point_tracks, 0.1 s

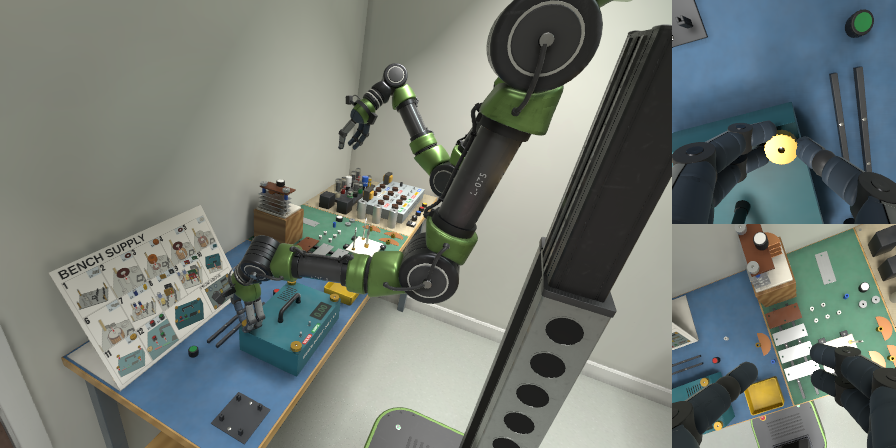R 39 -257 1186, -40 70 59, 64 -24 73, 42, tips 0 -30 145, 12 29 147, -12 29 146. L -224 244 923, -9 89 45, -69 -38 61, 16, tips 0 17 145, 12 -15 147, -12 -18 147. Base. Camera 1556, 9 -88 -46
0: (363.6, 109.9, 1.115)
1: (341.0, 143.8, 1.163)
2: (352.9, 142.1, 1.208)
3: (0.000, -0.030, 0.145)
4: (0.012, 0.029, 0.147)
5: (-0.012, 0.029, 0.146)
10: (244.2, 281.4, 0.869)
11: (241.4, 316.7, 0.934)
12: (249.2, 324.6, 0.912)
13: (0.000, 0.017, 0.145)
14: (0.012, -0.015, 0.147)
15: (-0.012, -0.018, 0.147)
base: (0.000, 0.000, 0.000)

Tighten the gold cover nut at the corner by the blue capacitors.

0: (363.6, 109.9, 1.115)
1: (341.0, 143.8, 1.163)
2: (352.9, 142.2, 1.208)
10: (244.7, 280.7, 0.871)
11: (245.5, 316.8, 0.934)
12: (245.6, 322.7, 0.916)
13: (0.000, 0.009, 0.143)
14: (0.012, -0.007, 0.144)
15: (-0.012, -0.010, 0.144)
